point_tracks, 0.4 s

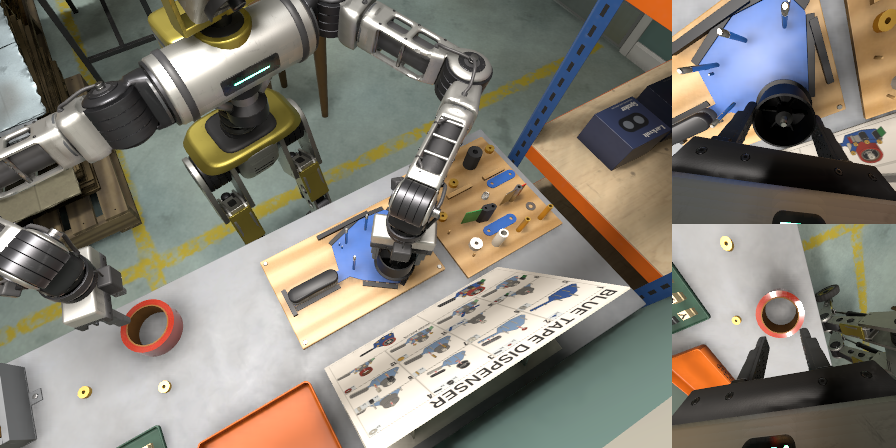R -370 140 679, 3 46 89, -36 -82 44, 44. L 121 63 796, 1 46 89, 99 14 -9, 74. Base. Camera 1659, -3 -46 -89
0: (75.3, 281.6, 0.573)
1: (120.6, 322.2, 0.665)
2: (116.2, 287.9, 0.693)
10: (403.8, 227.6, 0.689)
11: (418.9, 258.0, 0.792)
12: (372.3, 251.1, 0.800)
base: (0.000, 0.000, 0.000)

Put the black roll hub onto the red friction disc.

10: (402.2, 231.8, 0.706)
11: (415.6, 260.9, 0.809)
12: (373.2, 254.7, 0.816)
